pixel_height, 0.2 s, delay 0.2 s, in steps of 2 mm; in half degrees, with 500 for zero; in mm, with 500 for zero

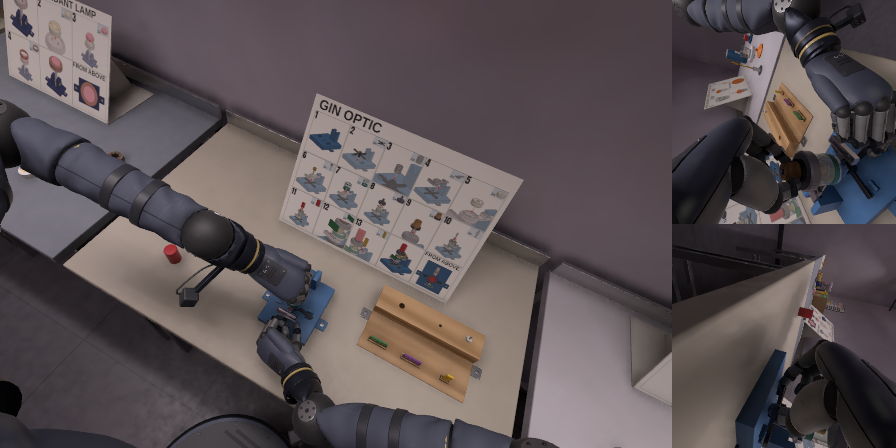R -19 734 237, 22 50 84, -97 -1 26, 11, tips 15 29 125, 15 68 126, 6 43 74, -10 40 66, -22 39 60. L -3 621 282, 31 86 40, -81 1 59, 7, tips 17 -31 124, 16 -61 126, 7 -45 63, -10 -43 56, -22 -41 51. Camera 1647, 10 82 57, 99 -12 0

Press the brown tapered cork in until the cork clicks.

R288325457500503500489t500500499i501490498m500500501r500500500l500500500 L296284514500500500493t500483495i502518494m500500501r500500500l500500500
